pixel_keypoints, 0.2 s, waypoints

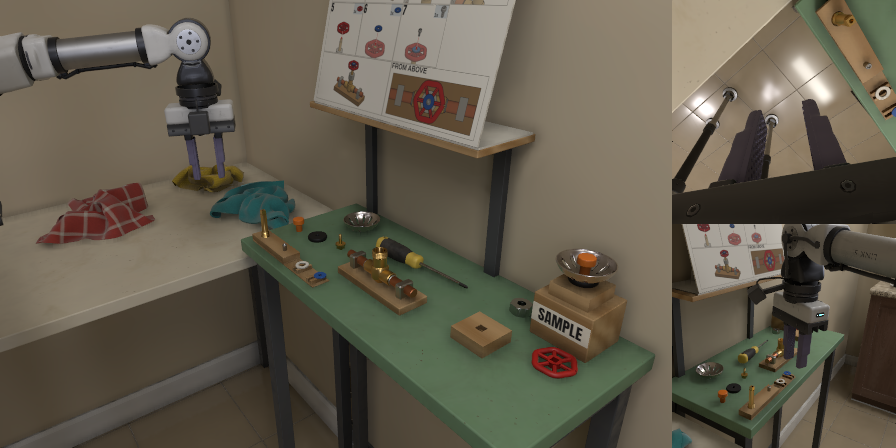R -228 -95 951, 4 91 41, 99 -9 11, 32. Camera 485, -4 -90 -42

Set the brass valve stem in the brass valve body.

R393333540388432534415425545
